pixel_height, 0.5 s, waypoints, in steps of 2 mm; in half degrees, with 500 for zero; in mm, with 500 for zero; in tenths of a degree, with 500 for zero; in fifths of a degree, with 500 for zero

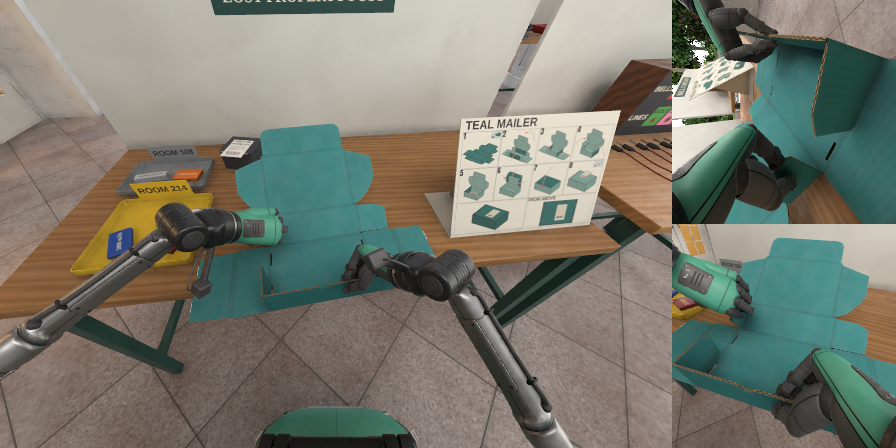R 21 446 246, -52 84 -13, -17 5 98, 0, tips 14 32 123, 21 43 123, 5 46 124, -12 47 117, -27 47 109. L -160 428 367, -15 73 67, -99 -13 -8, 0, tips 17 -36 123, 21 -48 125, 5 -51 121, -13 -47 122, -28 -50 109. Base. Head 0 39. Camera 1280, 0 73 68, 100 0 0

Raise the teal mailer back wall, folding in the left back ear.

R343274418481502498500t505533485i497479487m500496497r500498499l501499499 L271242411522502503500t503463480i496527485m500500500r500500500l500499500 B500500500
